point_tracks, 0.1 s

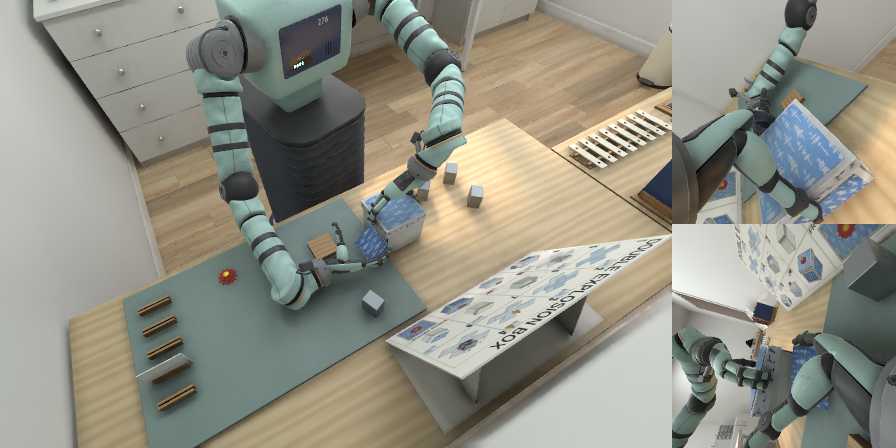R 62 23 791, 39 -89 21, 90 42 13, 81, tips 13 -29 91, 18 107 92, 3 108 93. L 135 -35 820, 6 59 80, 87 -42 25, 81, tips 13 23 96, 18 -101 97, 3 -101 98. Base. Camera 740, -7 -59 -80
0: (341.9, 282.1, 0.766)
1: (342.7, 223.8, 0.785)
2: (381.8, 242.4, 0.797)
3: (0.013, -0.029, 0.091)
4: (0.018, 0.107, 0.092)
5: (0.003, 0.108, 0.093)
10: (396.5, 172.1, 0.723)
11: (409.7, 199.5, 0.832)
12: (374.4, 217.1, 0.807)
13: (0.013, 0.023, 0.096)
14: (0.018, -0.101, 0.097)
15: (0.003, -0.101, 0.098)
base: (0.000, 0.000, 0.000)

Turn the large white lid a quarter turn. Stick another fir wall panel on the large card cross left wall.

0: (343.1, 282.2, 0.767)
1: (343.9, 224.0, 0.786)
2: (382.9, 242.5, 0.799)
3: (0.012, -0.029, 0.091)
10: (396.4, 172.4, 0.724)
11: (409.6, 199.7, 0.833)
12: (374.3, 217.2, 0.808)
13: (0.012, 0.022, 0.096)
14: (0.018, -0.098, 0.099)
15: (0.003, -0.100, 0.098)
